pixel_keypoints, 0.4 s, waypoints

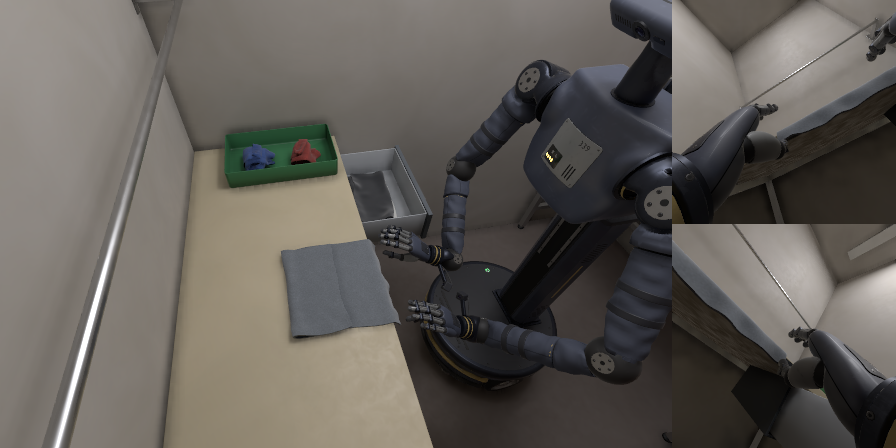R 152 90 1079, -96 12 25, -27 -58 -77, 52, tips 20 58 116, 23 123 115, 4 127 120, -15 123 113, -33 115 95. L 197 255 941, -98 16 12, 19 61 77, 64, tips 13 -53 119, 24 -128 112, 4 -136 116, -15 -131 110, -34 -117 93. Base. Camera 1636, 0 -65 -76

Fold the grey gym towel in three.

R586537500549553504544533497t495499500i501507495m500509496r500507498l500502498 L615633499570649496569632503t500498498i501499498m500500500r500500500l500500500 B499500500
